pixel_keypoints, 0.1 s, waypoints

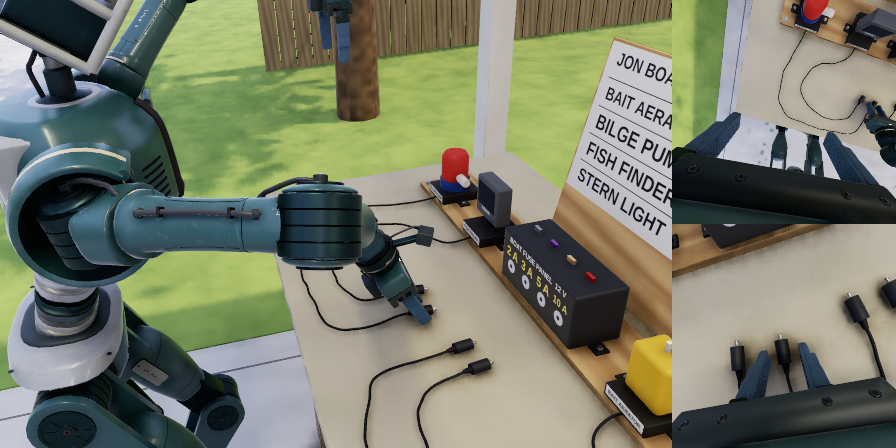R 141 143 1013, 55 67 49, 18 48 -86, 38. L -2 -342 1164, 7 86 50, 29 46 -84, 110. Base. Camera 1496, -7 -86 -50

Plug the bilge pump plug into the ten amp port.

R546558501 L493145500 B500500500
